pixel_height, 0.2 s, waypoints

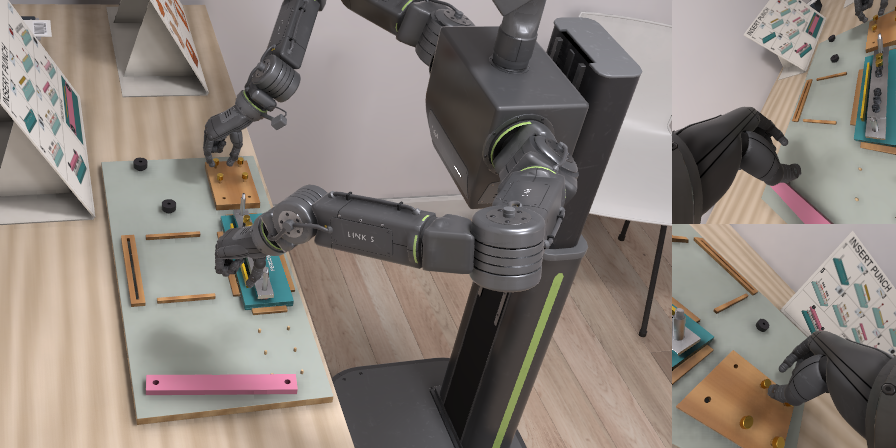R -72 1127 1568, 0 100 0, -97 0 -26, 12, tips 13 22 105, 12 56 106, 5 37 62, -9 34 55, -18 33 50. L -12 1035 1145, -1 100 0, 91 1 -42, 18, tips 12 -18 104, 13 -60 106, 6 -37 62, -9 -34 55, -18 -33 50. Base. Camera 1208, 8 62 78, 99 -14 0

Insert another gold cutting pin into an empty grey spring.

R220164072500500500501t500500500i500500500m500500500r500500499l500500500 L237275173500500500501t500500500i500500500m500500500l501500500 B500500500
